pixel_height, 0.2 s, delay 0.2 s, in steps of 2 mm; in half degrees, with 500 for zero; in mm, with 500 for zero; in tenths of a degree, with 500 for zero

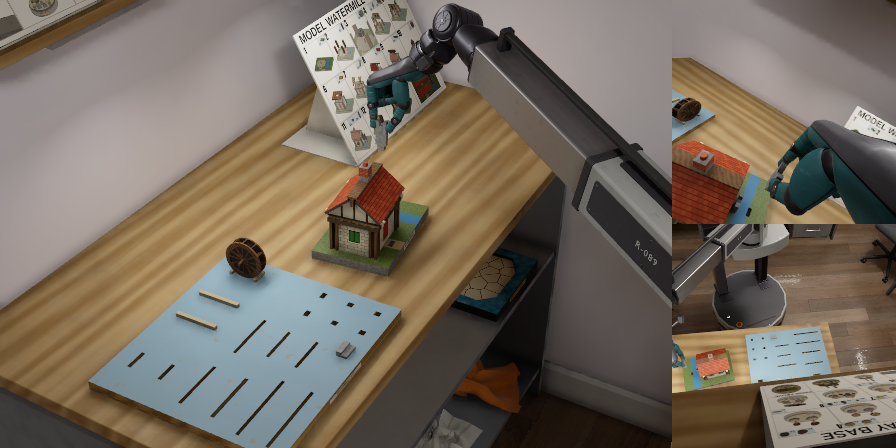R 71 898 1663, -12 98 -18, -87 -2 50, 1, tips 16 32 122, 16 63 122, 7 33 70, -8 28 64, -17 31 56. Base. Camera 1954, -1 56 83, 100 2 0

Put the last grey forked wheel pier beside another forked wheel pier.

R389149496500489499499t502518493i502483496m500500500r500500499l501500501 B500500500
